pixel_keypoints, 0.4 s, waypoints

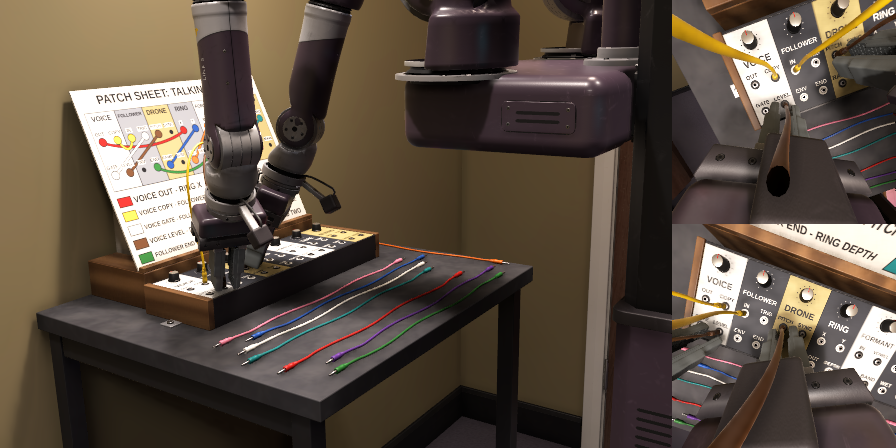R -131 53 1254, -35 90 27, 11 -24 96, 16. L -162 79 1149, -12 82 56, 91 -13 39, 16. Base. Camera 409, -3 -97 -24

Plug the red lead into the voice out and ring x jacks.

R443444500416551498421541502 L394477497400576496380581498 B500500500
